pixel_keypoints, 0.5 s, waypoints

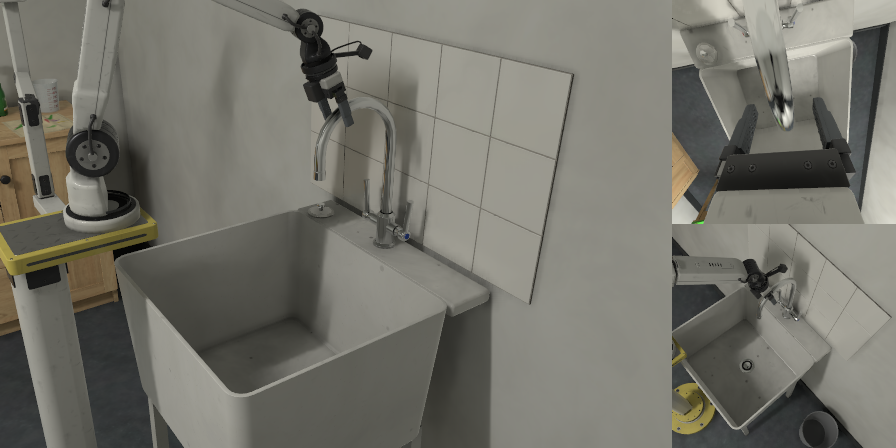R 3 -212 1284, 31 80 50, 54 28 -79, 64. Camera 1004, 3 -90 -43

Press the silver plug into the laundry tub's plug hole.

R464202515471283514494290522
